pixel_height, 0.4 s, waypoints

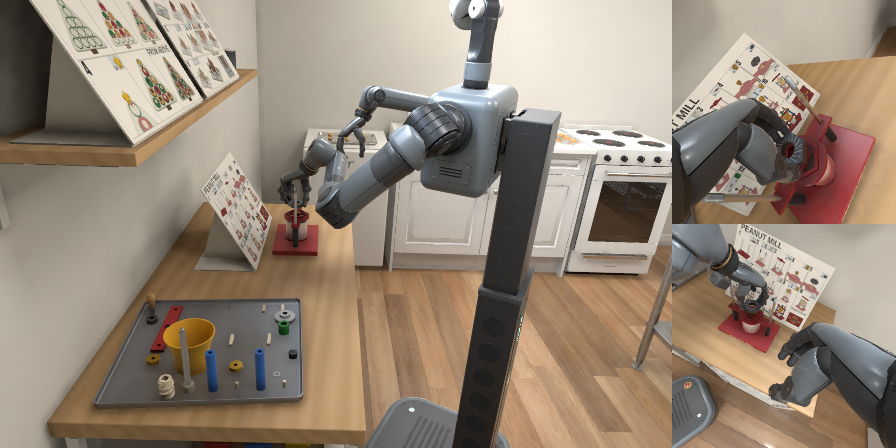R 77 466 1708, 21 94 -27, -98 21 -4, 40, tips 17 18 124, 26 75 125, 6 75 124, -15 75 121. L -119 583 1536, -1 100 1, 87 1 -49, 47, tips 17 -12 124, 26 -75 125, 6 -76 125, -14 -43 56. Base. Camera 739, 1 40 92, 100 -3 0

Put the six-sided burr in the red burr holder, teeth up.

R352154273500500500499t500500500i500500500m500500500r500500500 L295205138500500500485t502482498i499508499m500508498r500500500 B500500500
